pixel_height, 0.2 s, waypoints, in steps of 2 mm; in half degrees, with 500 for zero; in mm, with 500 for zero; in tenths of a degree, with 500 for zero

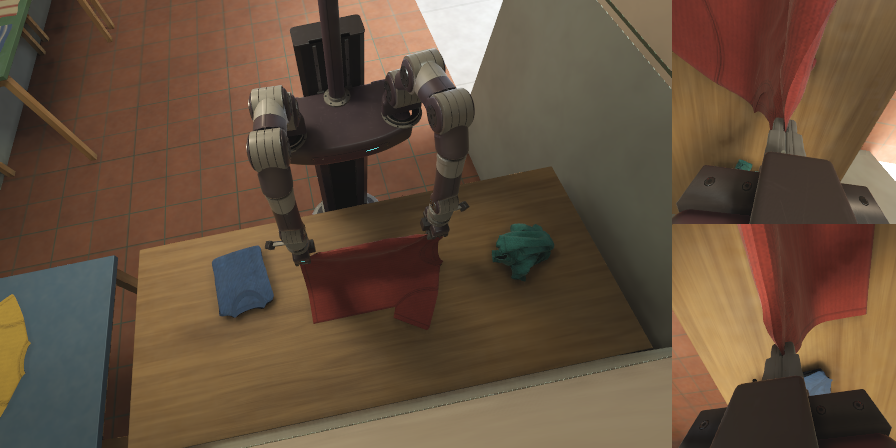R -187 1121 417, 0 100 0, 19 0 -98, 4. L 237 1119 493, 0 100 0, -20 0 98, 4. Base. Camera 2073, -7 90 44, 100 7 0

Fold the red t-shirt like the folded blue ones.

R302254489500500500499 L431228490500500500499 B500500500
